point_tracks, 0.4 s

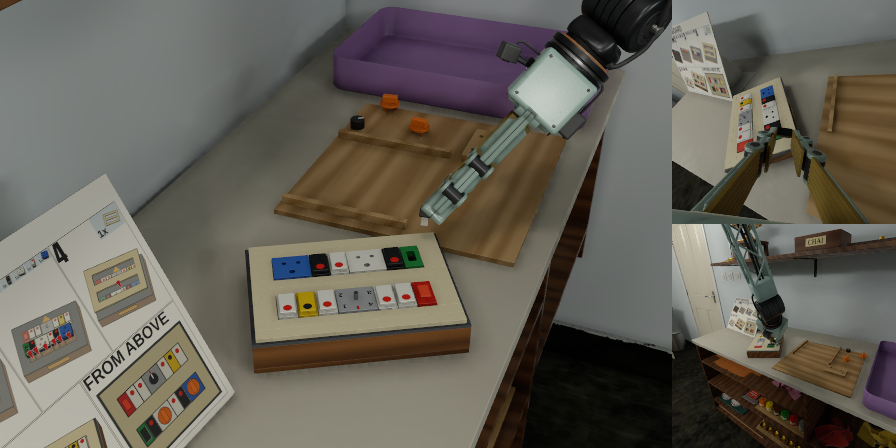R 145 -30 1194, -65 71 26, 18 -19 97, 29. Base. Camera 758, -1 -83 -56
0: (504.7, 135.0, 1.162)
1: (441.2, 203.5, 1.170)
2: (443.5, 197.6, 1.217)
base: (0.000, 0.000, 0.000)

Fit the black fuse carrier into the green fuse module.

0: (488.6, 150.3, 1.120)
1: (432.6, 226.4, 1.149)
2: (427.0, 210.6, 1.182)
